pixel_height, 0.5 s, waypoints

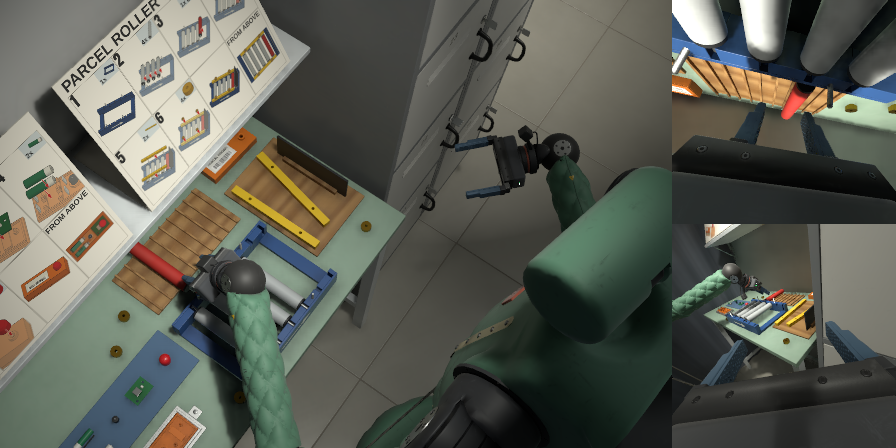R 370 1545 862, -97 19 -14, -14 2 99, 110. L -224 1654 656, -56 73 40, -58 0 -82, 50. Base. Camera 1742, 5 90 42, 100 -5 0

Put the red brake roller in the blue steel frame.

R465169197500500500500 L171267075500500500500 B500500500
